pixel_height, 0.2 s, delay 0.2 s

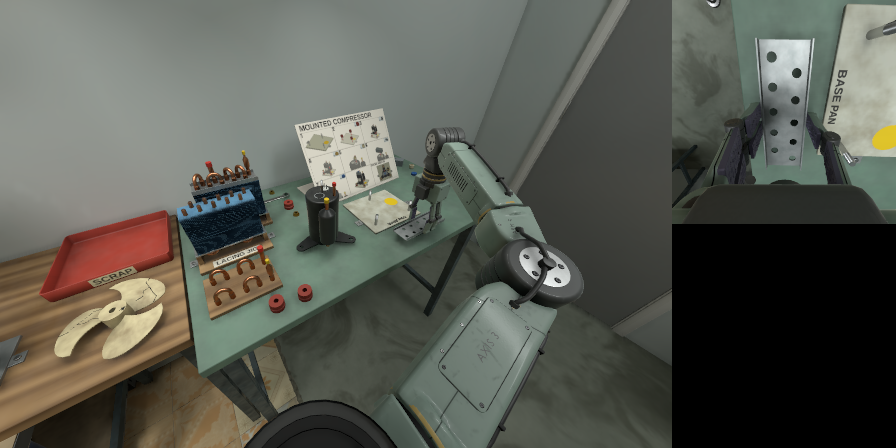R 267 437 554, 0 100 -1, -55 1 83, 56. Base. Head -9 39. Camera 484, 0 63 78, 100 0 0

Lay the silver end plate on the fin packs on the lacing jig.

R419197143500500500494
